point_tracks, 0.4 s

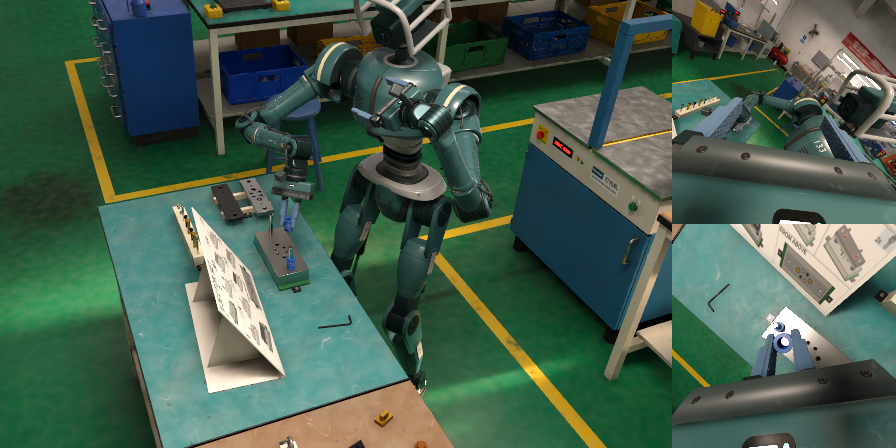R -135 -5 2016, -15 98 14, -96 -18 20, 21. L 92 -307 1723, -62 -39 68, 70 -67 26, 110. Base. Camera 1367, 4 -81 -59
0: (293.5, 179.4, 2.000)
1: (294.3, 222.6, 2.012)
2: (280.4, 220.0, 2.021)
10: (407.2, 110.0, 1.641)
11: (391.2, 79.5, 1.740)
12: (354.3, 112.9, 1.706)
base: (0.000, 0.000, 0.000)

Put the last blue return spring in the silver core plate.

0: (293.6, 179.3, 2.000)
1: (290.8, 221.8, 2.014)
2: (284.1, 220.6, 2.018)
10: (407.4, 109.9, 1.641)
11: (391.4, 79.4, 1.740)
12: (354.5, 112.8, 1.706)
base: (-0.033, -0.055, -0.039)
